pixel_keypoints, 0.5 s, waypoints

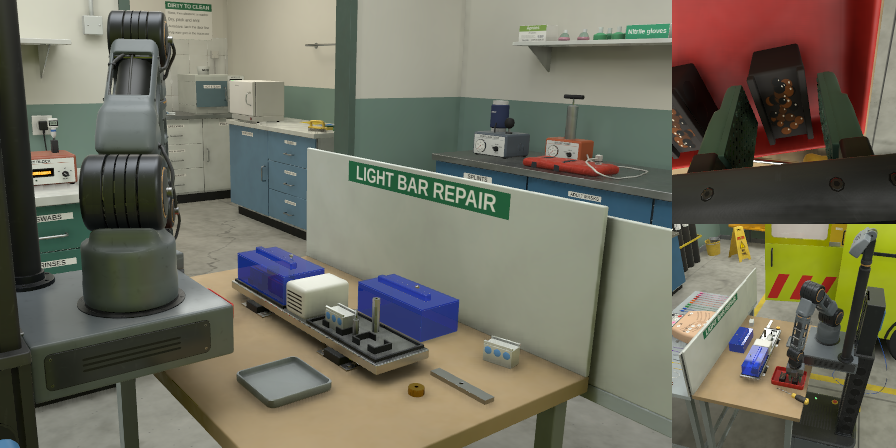R -361 160 1327, -1 99 14, -81 7 -58, 46. Base. Camera 513, 2 -97 -23

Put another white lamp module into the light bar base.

R323486489339572489308578488 B500500500
